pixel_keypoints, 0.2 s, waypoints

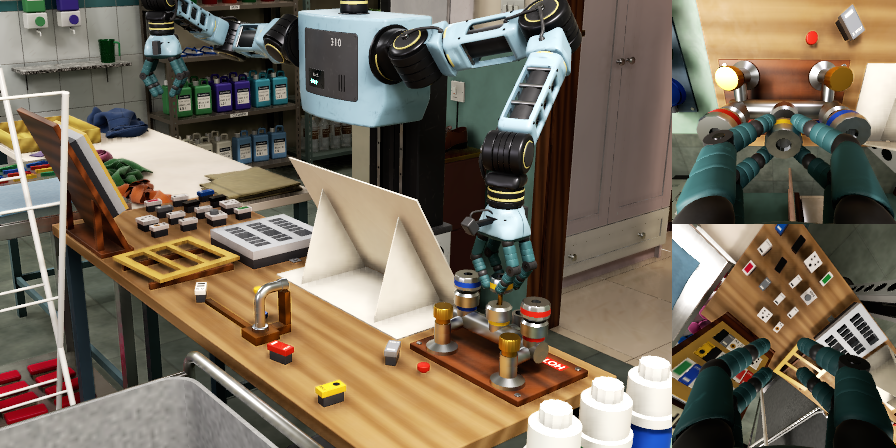R -412 -324 2090, 1 95 31, 99 4 -15, 27, tips 19 -22 131, 19 22 131, -19 22 131, -19 -22 131. L 276 96 1440, 1 95 30, -59 -24 77, 14, tips 19 14 131, 19 -16 130, -19 -16 130, -19 16 130. Base. Camera 684, -1 -95 -31

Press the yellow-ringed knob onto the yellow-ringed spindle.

R327225500t500500500i500500500m500500500r500500500 L665489502657589499666594506t499488496i500519491m500519492r501481491 B500500500
